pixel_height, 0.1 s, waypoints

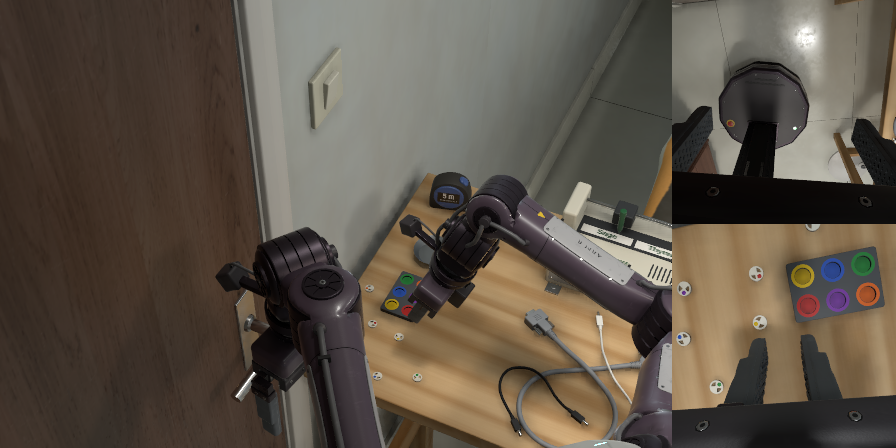R 85 1372 1114, -30 93 19, 55 1 84, 26. L -73 1053 741, 0 100 0, 61 0 79, 110. Camera 1439, -3 73 69, 100 4 0

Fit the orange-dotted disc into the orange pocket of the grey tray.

R401290066499500499500 L305387386
